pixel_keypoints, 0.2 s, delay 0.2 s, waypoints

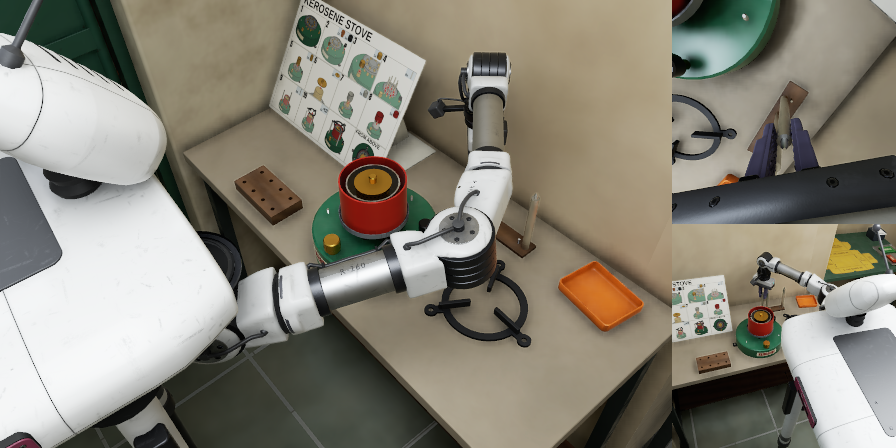R 273 -103 1220, 8 68 73, 13 -73 67, 17. Base. Camera 1773, -8 -68 -73

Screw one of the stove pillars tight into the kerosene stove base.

R645326481640409485639395480 B500500500
